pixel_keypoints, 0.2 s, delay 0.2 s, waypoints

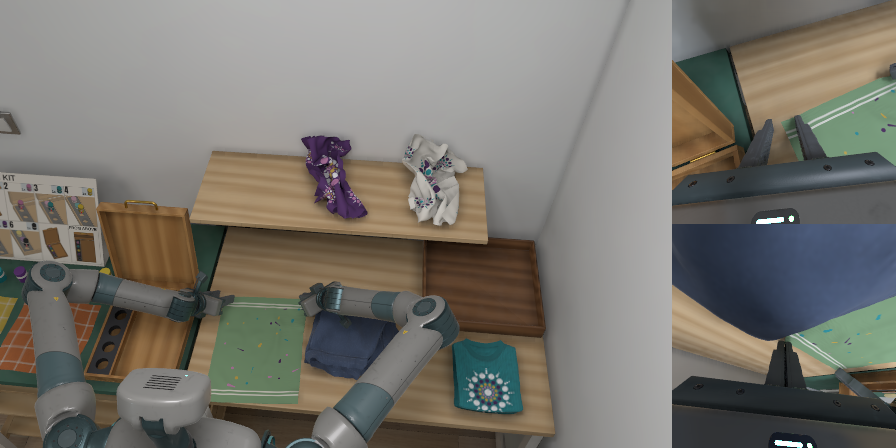R -98 229 1912, -41 8 91, -80 44 -41, 1. L -353 229 1931, 29 1 96, 93 24 -29, 40. Base. Camera 1637, -1 -64 -76

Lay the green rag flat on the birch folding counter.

R483610500470606499466609501 L370613501395611502383605500 B500499500
